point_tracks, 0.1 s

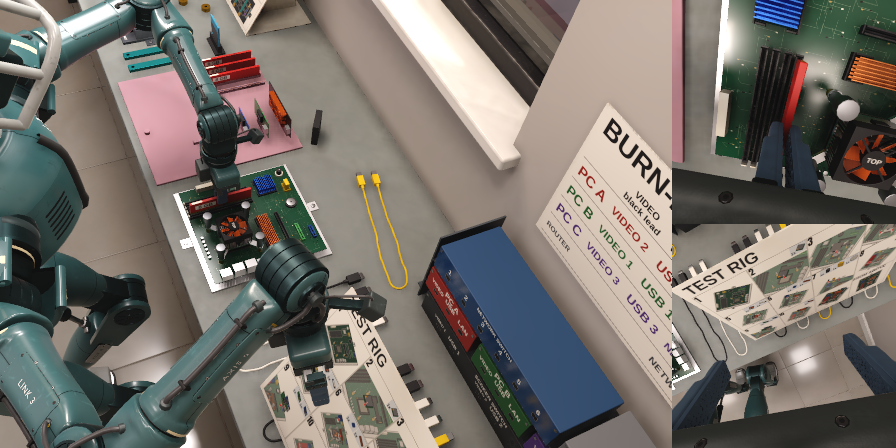R -32 171 878, 7 56 82, 22 80 -56, 110. L -239 -59 1397, -11 59 80, 42 76 -50, 5. Base. Camera 1170, 11 -59 -80
0: (300.2, 312.1, 0.779)
1: (300.7, 310.3, 0.914)
2: (320.5, 400.8, 0.841)
10: (218.3, 156.0, 1.301)
11: (221.9, 199.1, 1.391)
12: (218.0, 190.3, 1.404)
base: (0.000, 0.000, 0.000)

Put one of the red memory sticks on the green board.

0: (300.1, 312.0, 0.779)
1: (300.5, 310.3, 0.914)
2: (320.3, 400.7, 0.841)
10: (218.4, 156.1, 1.302)
11: (221.6, 198.3, 1.393)
12: (218.4, 191.2, 1.403)
